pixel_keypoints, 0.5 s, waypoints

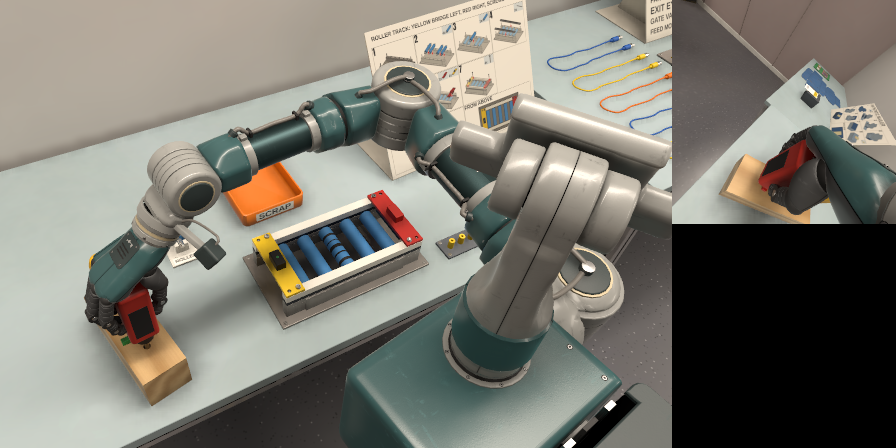R -272 125 809, -6 66 75, -82 40 -41, 36, tips 16 22 124, 21 73 125, 4 73 125, -12 70 121, -27 69 109. Base. Camera 865, 6 -66 -75

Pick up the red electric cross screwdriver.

R274502431310582436280603442t502529491i499482495m500489497r501496499l500500500 B500500500
